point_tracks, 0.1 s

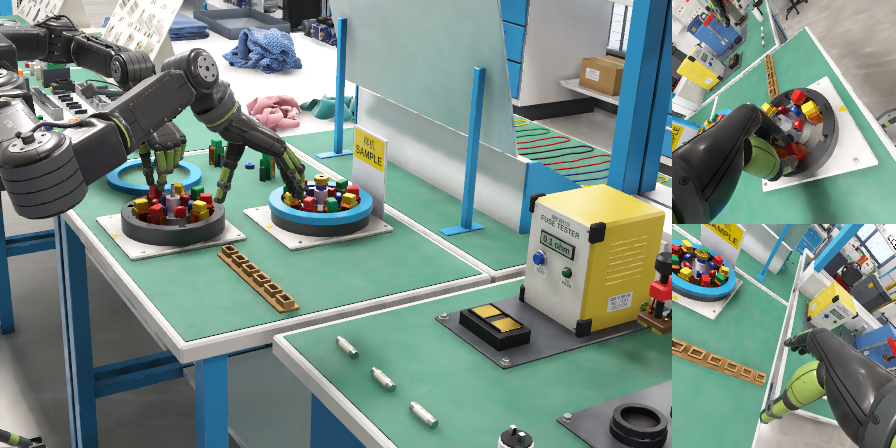R -121 -49 1539, -3 92 39, 93 -11 35, 96, tips 15 -12 123, 21 106 124, 4 106 125, -13 107 122, -28 104 102. L -341 -79 1892, -4 93 36, -64 -30 71, 12, tips 16 -28 124, 16 -63 126, 6 -45 63, -10 -43 56, -22 -42 51. Base. Camera 733, 3 -92 -38
0: (256.5, 116.2, 1.492)
1: (219.8, 195.1, 1.518)
2: (292.0, 187.4, 1.559)
3: (0.015, -0.012, 0.123)
4: (0.021, 0.106, 0.124)
5: (0.004, 0.106, 0.125)
6: (-0.013, 0.107, 0.122)
7: (-0.028, 0.104, 0.102)
10: (153.5, 119.8, 1.848)
11: (151.0, 178.8, 1.903)
12: (159.5, 183.4, 1.880)
13: (0.016, -0.028, 0.124)
14: (0.016, -0.063, 0.126)
15: (0.006, -0.045, 0.063)
16: (-0.010, -0.043, 0.056)
17: (-0.022, -0.042, 0.051)
base: (0.000, 0.000, 0.000)

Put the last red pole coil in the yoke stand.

0: (256.4, 116.1, 1.492)
1: (219.8, 195.0, 1.519)
2: (291.9, 187.3, 1.559)
10: (154.9, 107.1, 1.847)
11: (150.9, 166.1, 1.904)
12: (162.3, 171.5, 1.877)
13: (0.016, -0.022, 0.124)
14: (0.016, -0.071, 0.125)
15: (0.006, -0.043, 0.066)
16: (-0.010, -0.041, 0.060)
17: (-0.022, -0.040, 0.054)
